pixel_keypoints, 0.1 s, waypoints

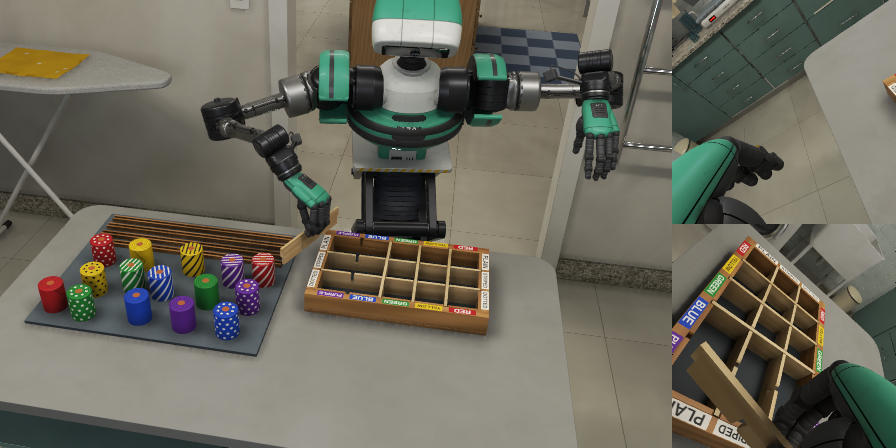R -55 8 1645, -8 88 46, 93 23 -27, 1, tips 16 39 124, 21 57 125, 4 53 125, -13 50 121, -28 52 109. L 558 -141 1621, -2 83 55, 0 -55 83, 96, tips 15 12 123, 21 -106 124, 4 -106 125, -13 -107 122, -28 -104 102. Base. Camera 1057, 2 -83 -55

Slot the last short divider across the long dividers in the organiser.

R502436497496507495501509497t499516494i500490496m500495497r501499499l501500500 L756332500738387500752424500 B500500500
